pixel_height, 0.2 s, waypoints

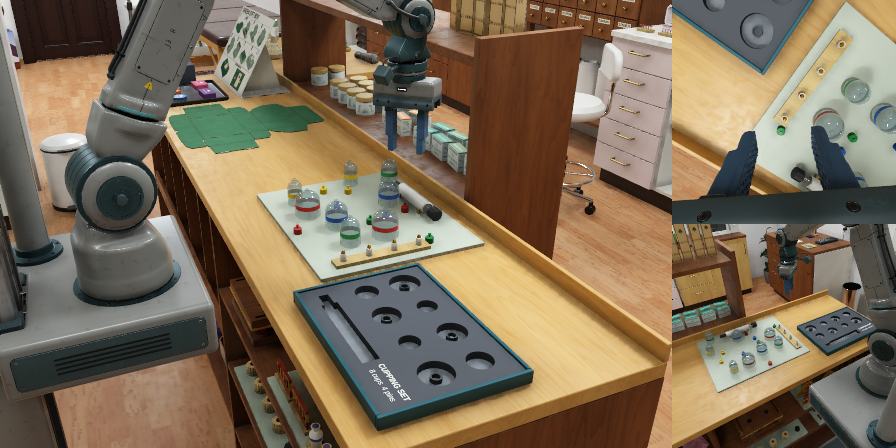R 118 402 1141, 1 100 -1, -89 2 46, 44. Base. Camera 649, -1 44 90, 100 2 0

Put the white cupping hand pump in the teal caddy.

R408138243500481499500 B500500500
